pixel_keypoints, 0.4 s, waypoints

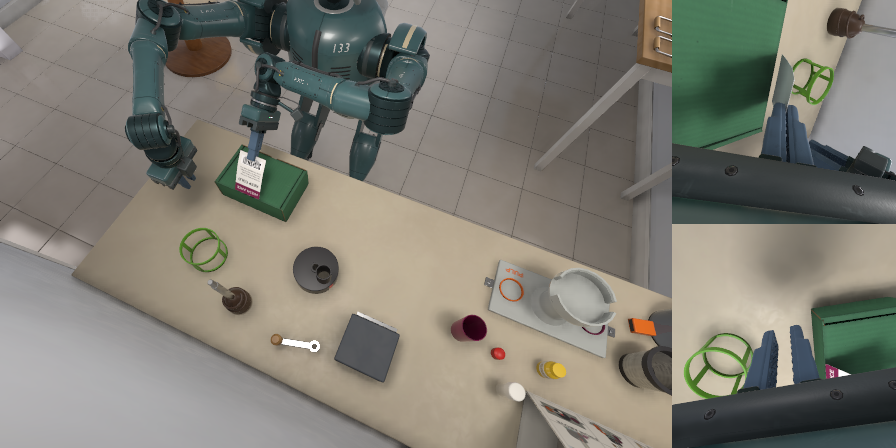R -373 -110 784, -10 31 95, 34 -88 32, 14. L -214 -176 801, -31 87 37, -29 29 -91, 0. Base. Camera 1612, 1 -41 -91

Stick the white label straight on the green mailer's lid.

R333397500 L435328551421395544428394551
